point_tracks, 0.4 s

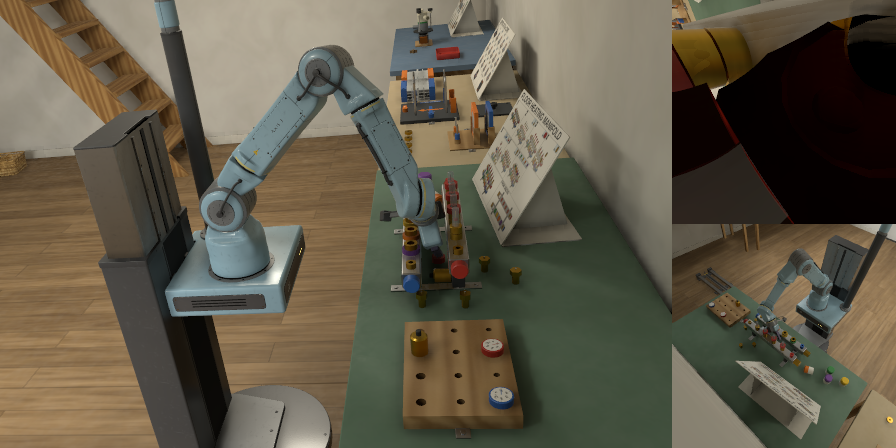R 228 -1 1516, 31 28 91, 19 92 -35, 71. Base. Camera 1591, -11 -89 -44
0: (420.5, 207.4, 1.407)
1: (425.6, 205.3, 1.532)
2: (434.7, 240.2, 1.500)
base: (0.000, 0.000, 0.000)

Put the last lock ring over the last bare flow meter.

0: (418.2, 204.5, 1.435)
1: (432.1, 202.5, 1.553)
2: (440.6, 236.6, 1.517)
